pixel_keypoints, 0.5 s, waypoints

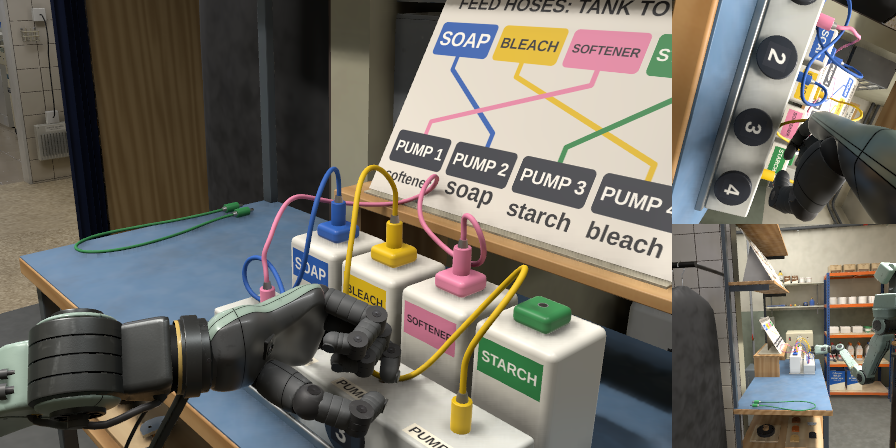R 52 143 609, 92 33 -21, 36 -48 80, 10, tips 23 36 128, 24 77 130, 8 53 89, -13 48 79. Base. Camera 443, 0 -95 -32

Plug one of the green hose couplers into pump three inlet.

R300641473430707530434680526t500501500i500499500m499500501r500500500 B500500500
